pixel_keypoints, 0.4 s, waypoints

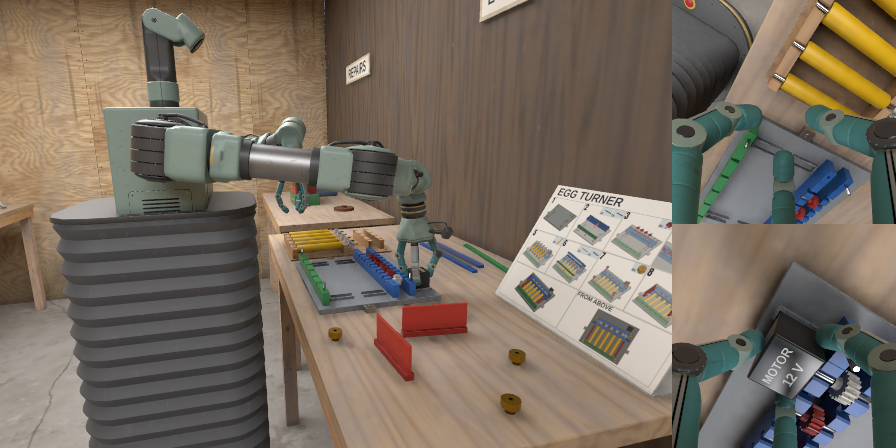R 208 124 1037, 13 97 23, -96 18 -20, 48, tips 0 -25 147, 30 19 149, -30 19 150. L -131 -51 1333, 2 98 21, 26 -20 94, 39, tips 0 27 146, 24 -14 147, -24 -14 146. Base. Camera 387, -2 -98 -21

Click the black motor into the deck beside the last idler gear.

R577505500597568501566579498t500489499i509503496m497500495 L457419500463473503454477496t500500500i500500500m500500500 B500500500
